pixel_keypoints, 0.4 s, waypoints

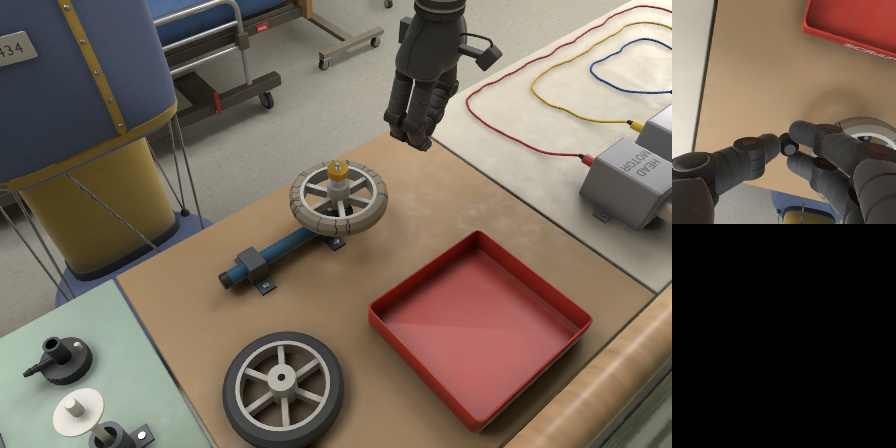R 125 -138 744, 1 65 76, -64 58 -49, 6, tips 0 -14 176, 15 14 178, -15 14 178. Camera 1384, -2 -66 -75

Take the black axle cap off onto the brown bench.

R617285567611385552598387566t500505498i500497499m500497499
